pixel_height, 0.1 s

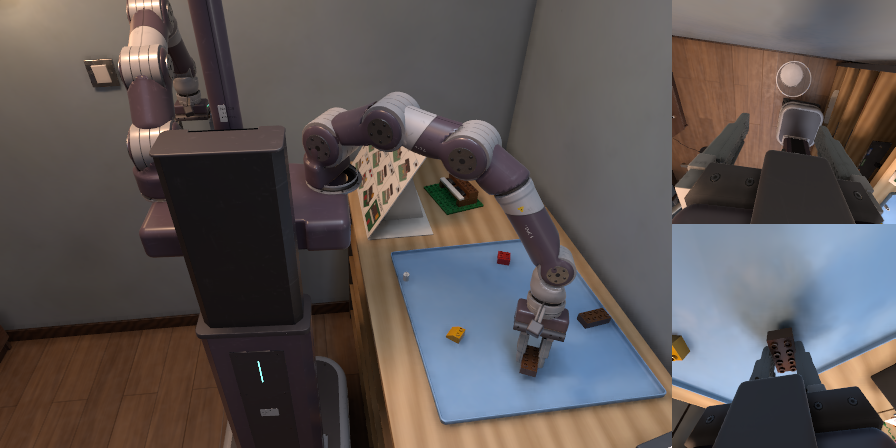R 376 846 611, -7 98 -20, 93 -1 -37, 30. L -452 689 1330, 0 100 0, 100 0 3, 94. Base. Camera 886, -2 62 79, 100 4 0

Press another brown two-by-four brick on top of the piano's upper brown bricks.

R522332052502517498490 L198138197500500500500 B500500500
